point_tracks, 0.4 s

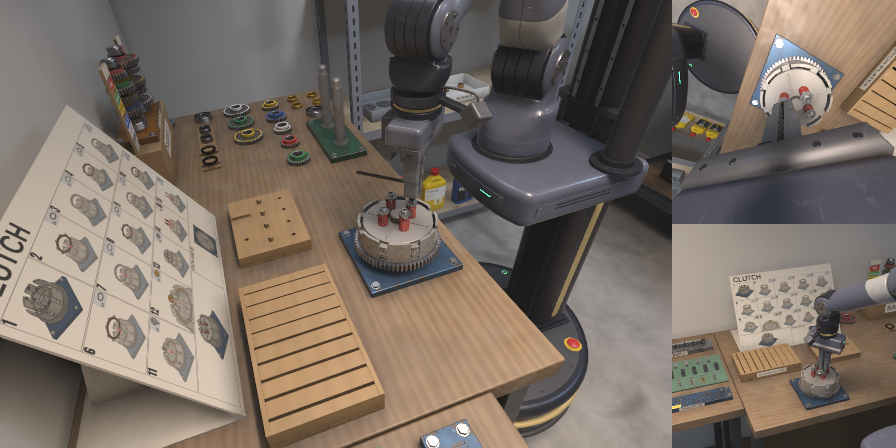R 116 -55 596, 8 78 62, -47 58 -67, 4. Base. Camera 1344, -8 -78 -63
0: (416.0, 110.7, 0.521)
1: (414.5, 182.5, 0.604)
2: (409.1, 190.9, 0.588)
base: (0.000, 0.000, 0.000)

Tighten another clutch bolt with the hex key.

0: (415.4, 110.9, 0.522)
1: (418.4, 186.1, 0.597)
2: (405.2, 188.0, 0.596)
